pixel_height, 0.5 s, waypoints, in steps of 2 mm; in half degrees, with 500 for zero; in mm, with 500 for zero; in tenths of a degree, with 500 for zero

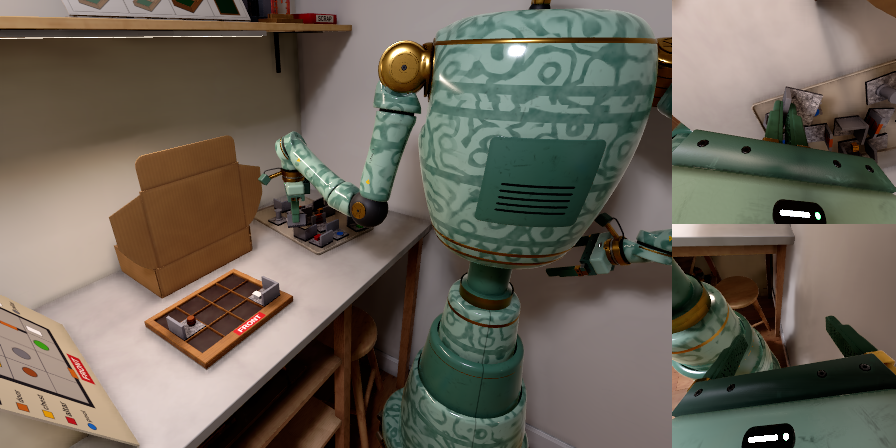R 589 533 857, -55 53 65, 62 -26 74, 110. L -124 485 1015, -1 100 0, -21 0 98, 5. Base. Camera 1411, 0 45 89, 100 1 0

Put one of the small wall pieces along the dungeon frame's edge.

R558257439 L292230464500567499495 B500500500
